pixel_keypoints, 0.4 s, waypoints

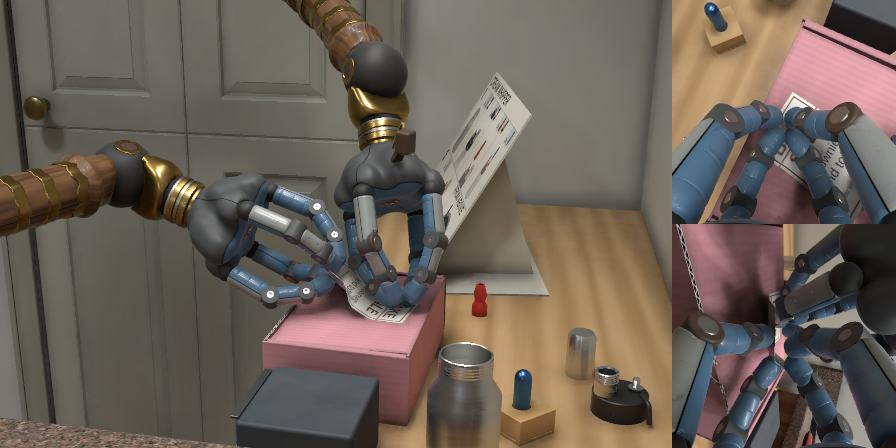R -5 52 1069, 91 40 -14, 4 -40 -91, 21, tips 0 -27 177, 14 0 172, 0 14 173, -19 0 173. L 76 79 1056, 10 95 -30, -60 -18 -78, 7, tips 0 15 179, 15 0 179, 0 -12 178, -13 0 178. Base. Camera 494, 0 -95 -30

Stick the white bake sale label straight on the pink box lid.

R399507491489579494490557487t500498502i514500507m500515506r491500506 L551463501553604497572610507t500500500i500500500m496486506r488496505 B500500500
